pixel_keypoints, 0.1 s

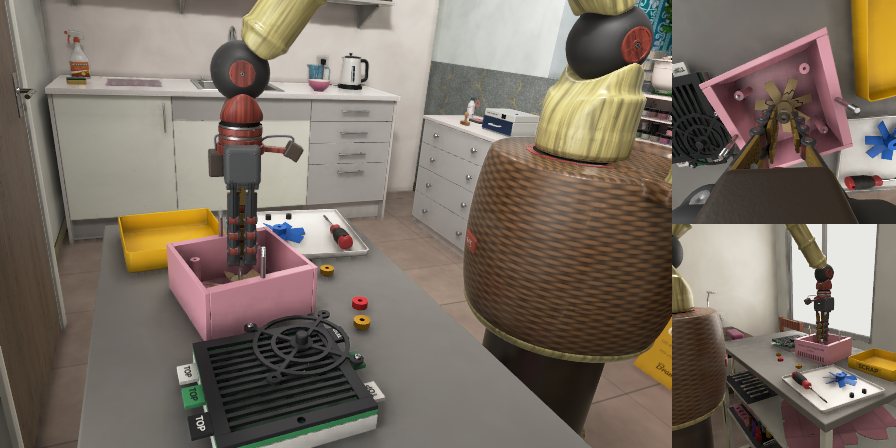R -154 42 771, -7 93 37, -25 -38 89, 19. Camera 434, 7 -92 -37

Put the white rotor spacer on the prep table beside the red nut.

R410407490411522493409509488
